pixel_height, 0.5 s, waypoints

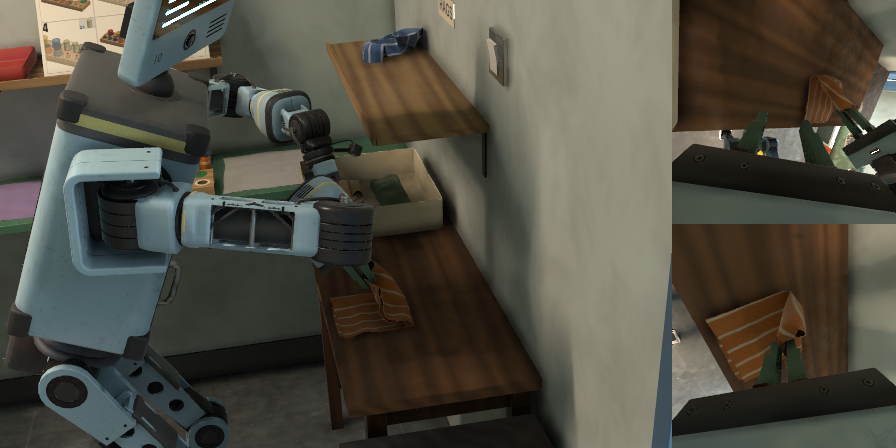R -9 910 1552, 50 86 8, 85 -51 13, 9. L -59 870 1750, 24 85 -46, 11 -50 -86, 46. Base. Camera 994, -3 45 89, 100 8 0

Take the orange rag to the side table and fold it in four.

R351290062500500500495 L338217124 B500500500
